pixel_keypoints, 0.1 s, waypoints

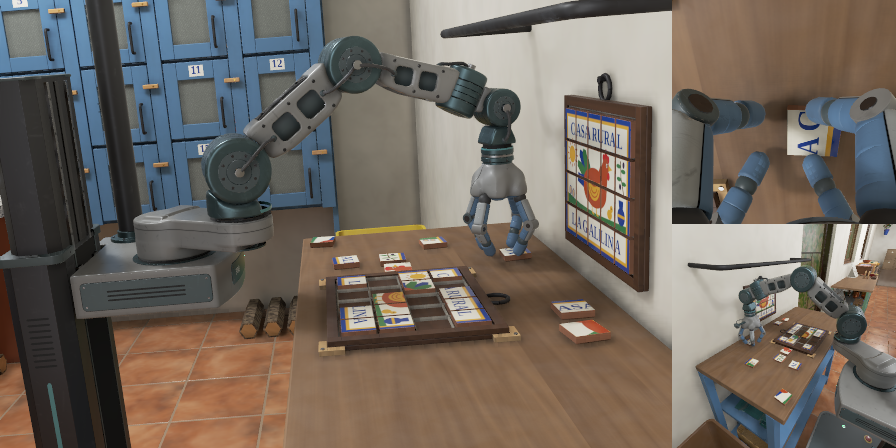R 315 39 1402, 8 97 22, 70 10 -71, 56, tips 0 -35 156, 39 0 158, 0 39 158, -33 0 156. Base. Camera 1224, -8 -97 -22

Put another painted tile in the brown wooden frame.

R662431499647518503682527494t500494502i502500500m500502500r492500502 B500500500
